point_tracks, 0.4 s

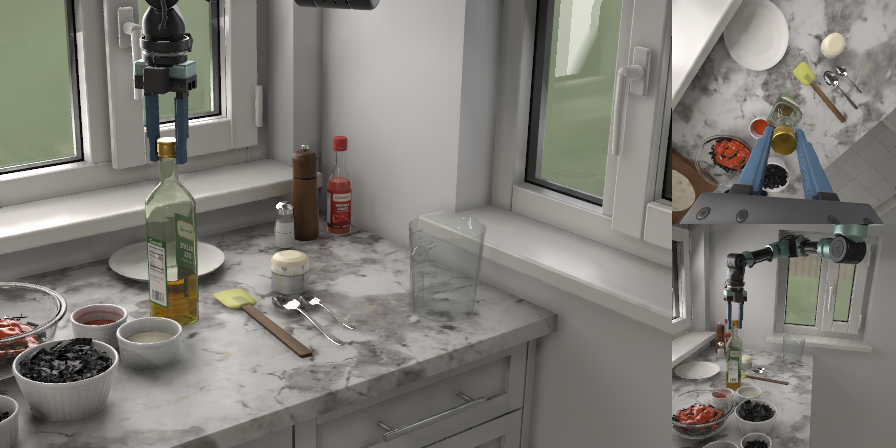R -247 -103 1629, -2 94 33, 96 11 -27, 31. Camera 710, 1 -94 -33
0: (164.6, 72.3, 1.590)
1: (151.3, 151.3, 1.636)
2: (183.1, 154.7, 1.622)

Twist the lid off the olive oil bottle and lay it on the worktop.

0: (164.7, 72.1, 1.591)
1: (160.7, 152.5, 1.631)
2: (174.8, 153.2, 1.628)
